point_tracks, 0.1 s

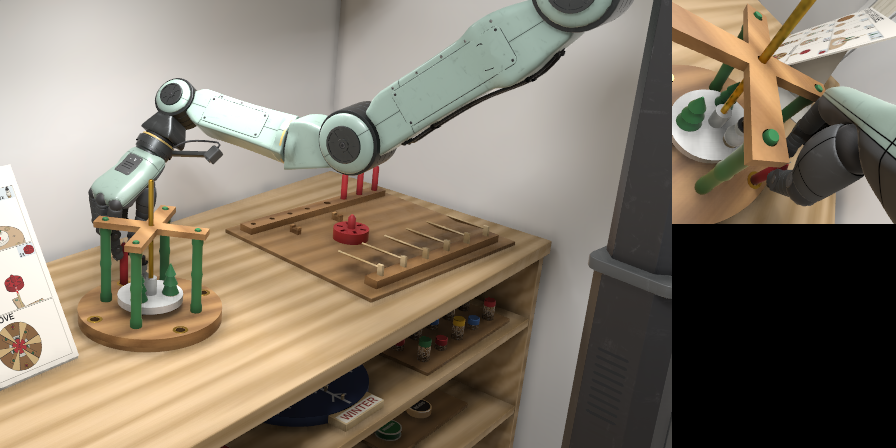R -356 40 1587, -16 91 37, -60 21 -77, 2, tips 20 40 149, 22 68 150, 8 54 76, -14 51 68. Base. Camera 726, 7 -93 -36
0: (127.2, 180.1, 1.542)
1: (126.5, 245.5, 1.595)
2: (116.6, 248.5, 1.579)
3: (0.020, 0.040, 0.149)
4: (0.022, 0.068, 0.150)
5: (0.008, 0.054, 0.076)
6: (-0.014, 0.051, 0.068)
base: (0.000, 0.000, 0.000)

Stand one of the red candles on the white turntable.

0: (127.1, 182.4, 1.544)
1: (126.1, 247.8, 1.596)
2: (116.9, 250.6, 1.581)
3: (0.022, 0.051, 0.146)
4: (0.023, 0.058, 0.147)
5: (0.008, 0.053, 0.077)
6: (-0.013, 0.051, 0.068)
